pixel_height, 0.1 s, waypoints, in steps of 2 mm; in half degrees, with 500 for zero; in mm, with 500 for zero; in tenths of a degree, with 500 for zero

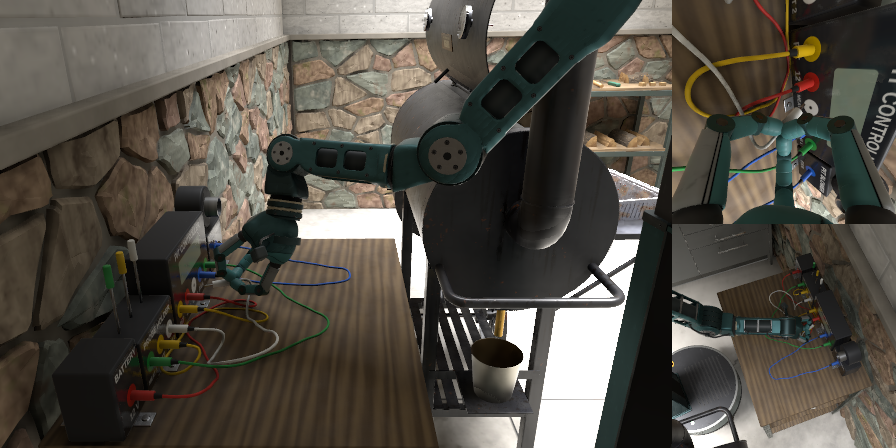R -190 425 802, -67 74 3, -58 -54 61, 0, tips 0 -10 137, 5 3 134, -9 5 138. Base. Camera 1354, -1 37 93, 100 2 0

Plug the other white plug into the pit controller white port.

R223284460502534499511t500519485i481489481m522487477 B500500500
